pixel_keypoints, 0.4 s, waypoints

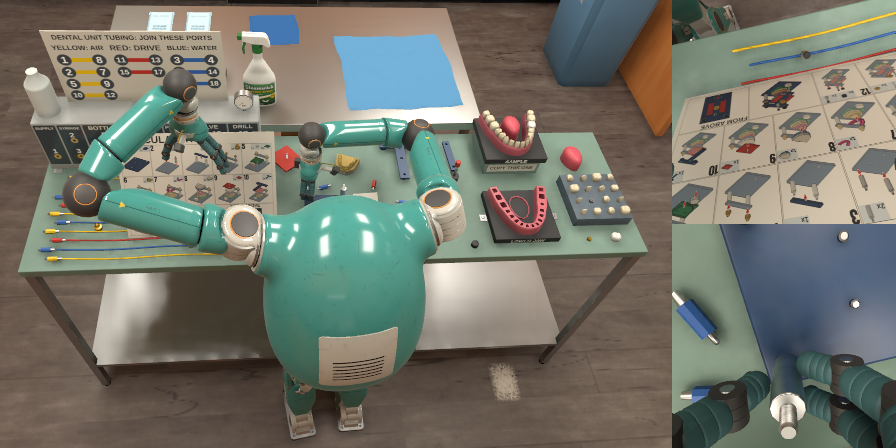R -78 -97 1728, -6 59 81, -17 79 -59, 15, tips 0 -17 145, 12 16 146, -12 15 147. L -348 -156 1431, -6 60 80, -98 -18 6, 126, tips 0 75 145, 12 -74 147, -12 -74 147. Base. Camera 1387, 6 -59 -81

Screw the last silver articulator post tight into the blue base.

R473410500468443499477457501t500499500i500501500m500501500
